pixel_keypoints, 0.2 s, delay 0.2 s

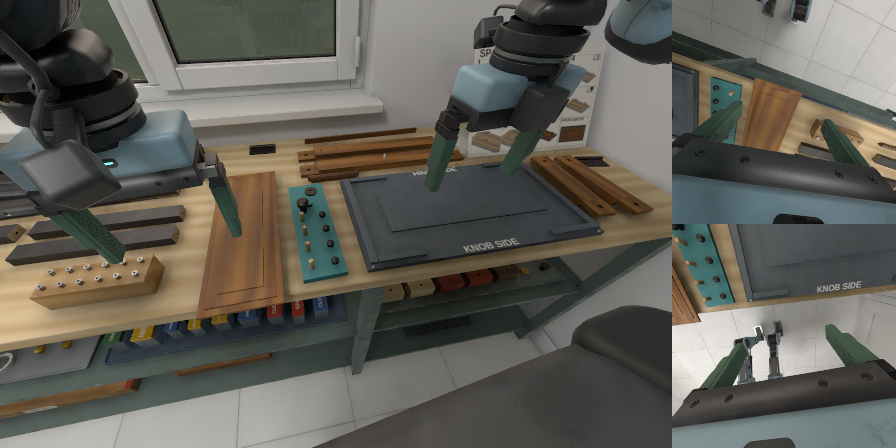R 180 -69 331, 0 68 73, 96 -22 20, 110. L -172 13 272, 0 68 73, -96 22 -20, 110. Base. Head -17 47. Camera 446, 0 -68 -73

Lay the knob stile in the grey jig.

R685267511593433508676408508 L270357510275536506404496507 B529454435
